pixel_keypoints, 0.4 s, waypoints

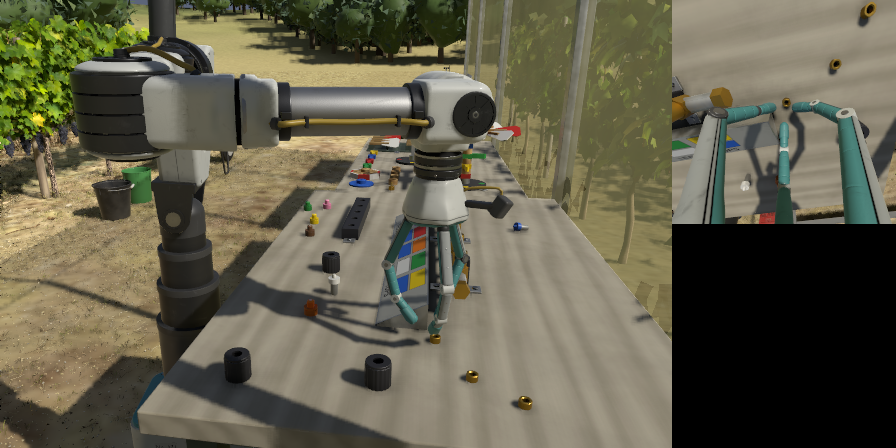R 128 131 734, 0 95 32, -78 20 -59, 29, tips 0 -21 199, 18 11 199, -18 11 199. Base. Camera 387, 0 -95 -31

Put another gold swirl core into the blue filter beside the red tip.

R604543495608656494588671498t500502500i498498500m502499500 B500501500
